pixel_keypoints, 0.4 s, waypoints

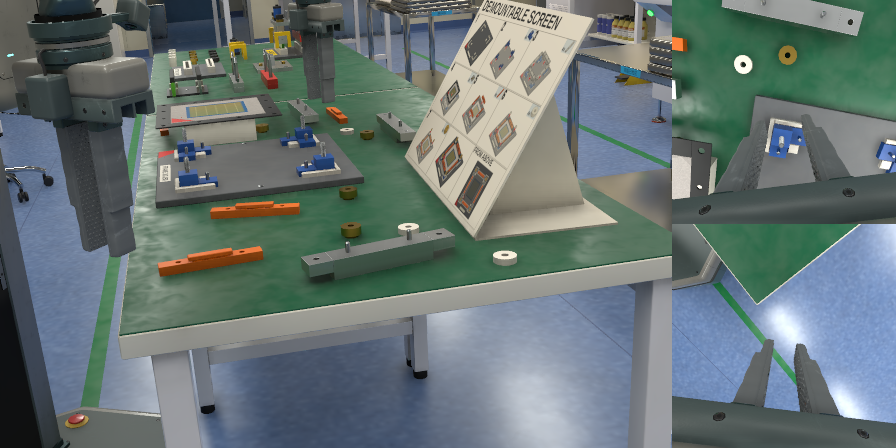R -213 13 781, 7 94 33, 82 13 -55, 26. L -28 -243 1567, 7 94 33, 50 25 -83, 43. Base. Camera 385, -7 -94 -33

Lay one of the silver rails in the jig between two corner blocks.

R250331500256515500289525500 L522200513541296523510296503 B500500500
